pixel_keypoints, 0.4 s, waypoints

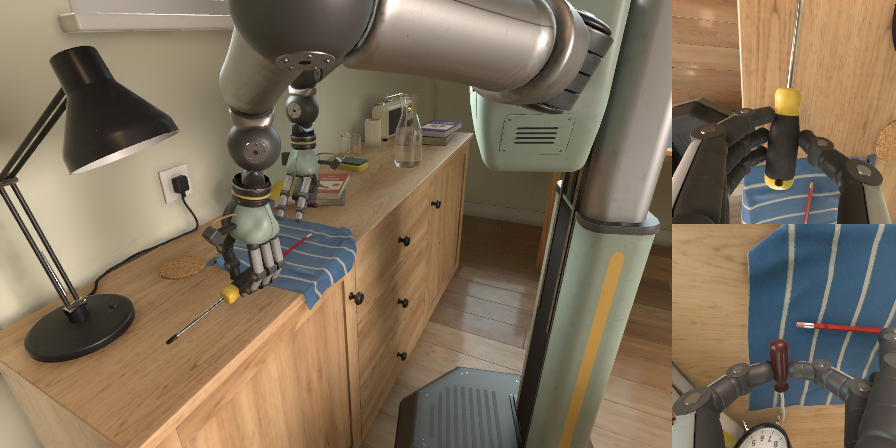R -74 -45 980, 1 93 38, -35 36 -86, 11, tips 0 -18 130, 23 92 138, 0 10 131, -23 92 137. L -155 91 673, -16 88 44, -85 -35 40, 27, tips 0 22 144, 23 -18 146, 0 -22 146, -23 -23 146. Base. Camera 667, -6 -90 -43

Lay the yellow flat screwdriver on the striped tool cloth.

R460407481463477477462481484t500504498i500502498m500496498r500501500 L414484501403571496416582505t500488496i500506498m500505499r500506499 B500500500
